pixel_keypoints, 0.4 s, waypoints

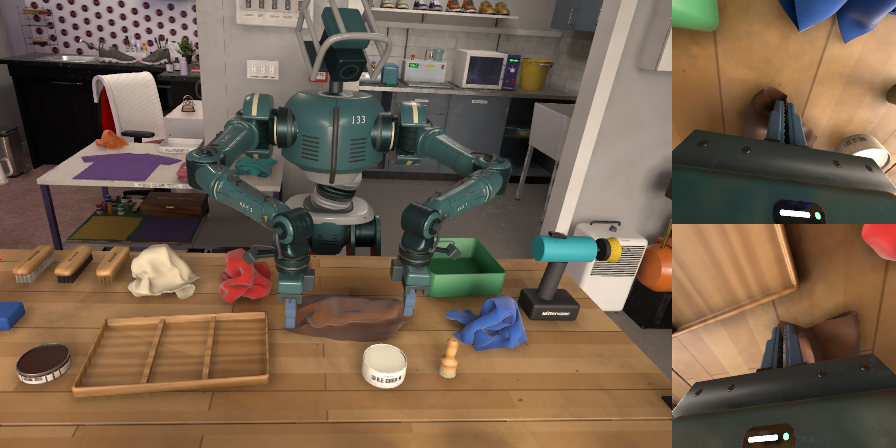R -93 196 941, -6 92 38, -3 -38 92, 5. L 153 181 983, -6 90 43, 2 43 -90, 3. Base. Camera 604, 6 -90 -43

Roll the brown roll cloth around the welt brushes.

R455566502453649499454637505 L577552500571628503569621497 B500500500
